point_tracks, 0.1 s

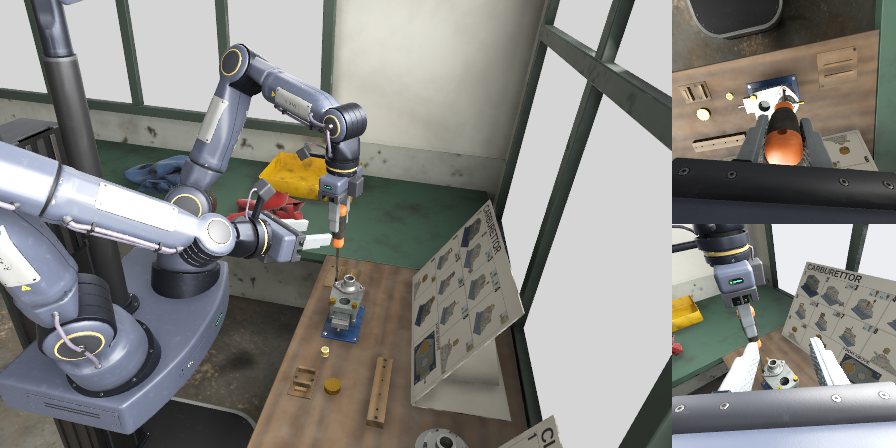R -43 16 855, 67 -4 74, 69 39 -61, 54. L 5 -5 1015, -5 86 51, 47 -43 77, 33. Base. Camera 757, 5 -86 -50
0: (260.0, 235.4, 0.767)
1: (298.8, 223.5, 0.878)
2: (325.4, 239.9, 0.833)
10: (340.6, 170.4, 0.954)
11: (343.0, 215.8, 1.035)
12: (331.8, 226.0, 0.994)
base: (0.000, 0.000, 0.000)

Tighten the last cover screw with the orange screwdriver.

0: (260.1, 235.2, 0.767)
1: (298.8, 223.4, 0.878)
2: (325.4, 239.8, 0.833)
10: (341.3, 170.8, 0.957)
11: (341.9, 220.2, 1.021)
12: (334.1, 222.2, 1.012)
